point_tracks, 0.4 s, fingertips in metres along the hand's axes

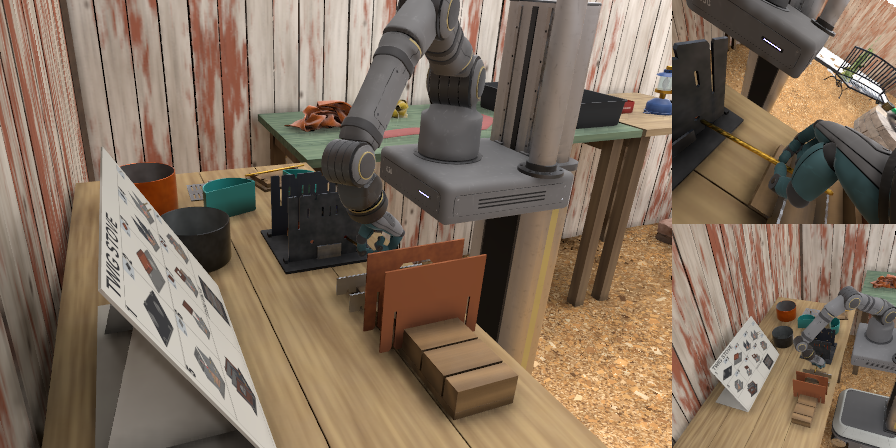R 63 59 952, -27 79 55, 93 6 36, 0, tips 15 31 90, 16 44 92, 5 38 53. Base. Camera 497, 3 -91 -41
0: (394.4, 200.4, 0.886)
1: (366.4, 256.8, 0.949)
2: (376.9, 257.2, 0.956)
3 thumb: (0.015, 0.031, 0.090)
4 index: (0.016, 0.044, 0.092)
5 middle: (0.005, 0.038, 0.053)
base: (0.000, 0.000, 0.000)

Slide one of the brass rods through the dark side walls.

0: (392.7, 200.1, 0.891)
1: (364.9, 256.2, 0.953)
2: (375.4, 256.7, 0.960)
3 thumb: (0.016, 0.041, 0.085)
4 index: (0.018, 0.035, 0.085)
